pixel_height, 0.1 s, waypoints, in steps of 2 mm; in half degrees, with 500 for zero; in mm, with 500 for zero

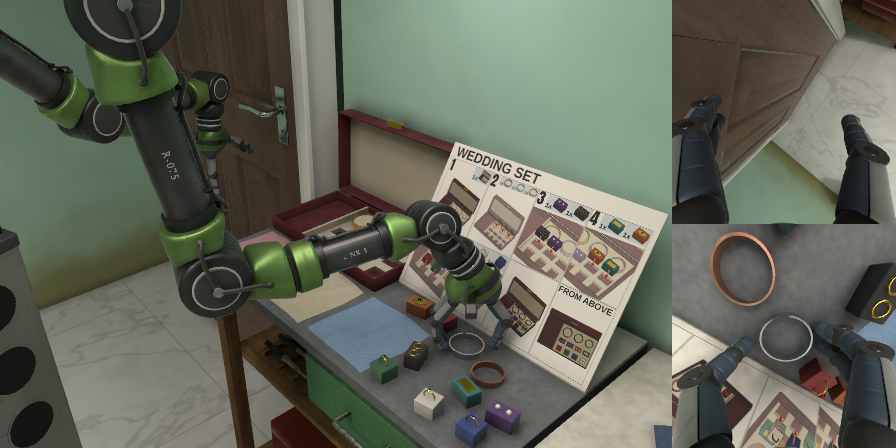R 202 693 851, 0 100 0, -99 0 13, 68, tips 0 -43 145, 12 42 147, -12 42 147. L -297 640 1508, 24 88 41, -44 48 -76, 126, tips 0 75 145, 12 -74 147, -12 -74 147. Camera 1514, -2 47 88, 100 4 0

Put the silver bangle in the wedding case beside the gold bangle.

R467340410500500500501t500500500i500500500m500500500 L231168437500500500500
